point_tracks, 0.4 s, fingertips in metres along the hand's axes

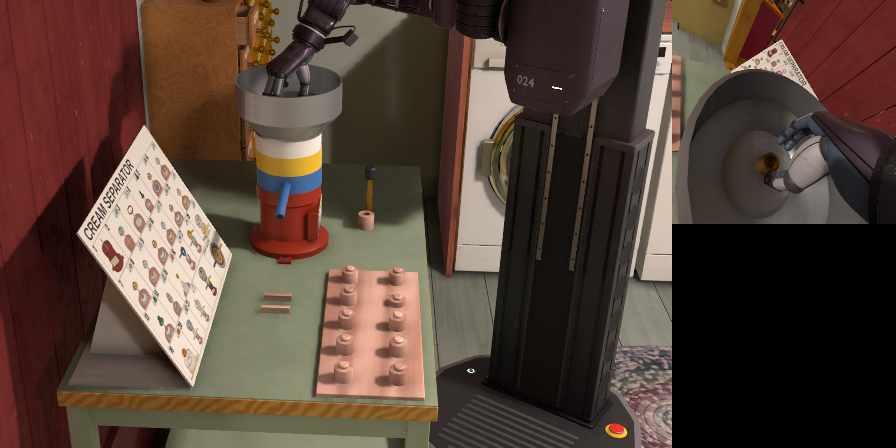R -87 -217 1788, -2 90 43, -79 25 -56, 37, tips 13 15 105, 21 64 105, 6 65 105, -9 36 48, -18 35 44. Base. Camera 892, 2 -89 -45
0: (288.1, 41.5, 1.736)
1: (300.6, 102.6, 1.804)
2: (275.3, 108.2, 1.772)
3 thumb: (0.013, 0.015, 0.105)
4 index: (0.021, 0.064, 0.105)
5 middle: (0.006, 0.065, 0.105)
6 ring: (-0.009, 0.036, 0.048)
7 little: (-0.018, 0.035, 0.044)
base: (0.000, 0.000, 0.000)

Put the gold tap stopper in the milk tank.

0: (301.5, 6.2, 1.727)
1: (311.6, 67.8, 1.801)
2: (291.2, 75.3, 1.756)
3 thumb: (0.013, 0.013, 0.105)
4 index: (0.020, 0.066, 0.105)
5 middle: (0.005, 0.066, 0.105)
6 ring: (-0.009, 0.034, 0.054)
7 little: (-0.017, 0.033, 0.050)
